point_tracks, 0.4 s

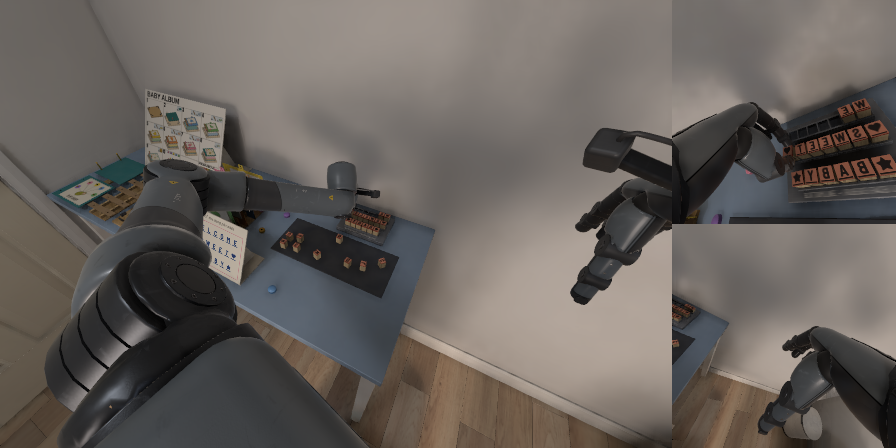R 294 37 298, 0 70 72, 65 -54 53, 96, tips 17 -13 122, 29 106 123, 6 107 125, -18 107 121. L 44 -47 847, -1 71 71, -15 70 -70, 2, tips 16 -34 123, 25 -59 124, 6 -45 64, -14 -42 57. Camera 621, 0 -70 -72
0: (694.7, 165.6, 0.212)
1: (583.7, 289.4, 0.267)
2: (596.7, 227.2, 0.328)
3: (0.017, -0.013, 0.122)
4: (0.029, 0.106, 0.123)
5: (0.006, 0.107, 0.125)
6: (-0.018, 0.107, 0.121)
10: (350.5, 178.3, 0.762)
11: (348.1, 210.9, 0.839)
12: (348.9, 206.5, 0.855)
13: (0.016, -0.034, 0.123)
14: (0.025, -0.059, 0.124)
15: (0.006, -0.045, 0.064)
16: (-0.014, -0.042, 0.057)

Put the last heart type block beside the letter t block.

0: (695.2, 165.8, 0.211)
1: (584.0, 289.6, 0.267)
2: (596.9, 227.4, 0.328)
10: (350.6, 179.9, 0.765)
11: (348.3, 212.0, 0.843)
12: (348.9, 208.0, 0.857)
13: (0.020, -0.049, 0.118)
14: (0.024, -0.045, 0.118)
15: (0.006, -0.045, 0.063)
16: (-0.013, -0.043, 0.057)
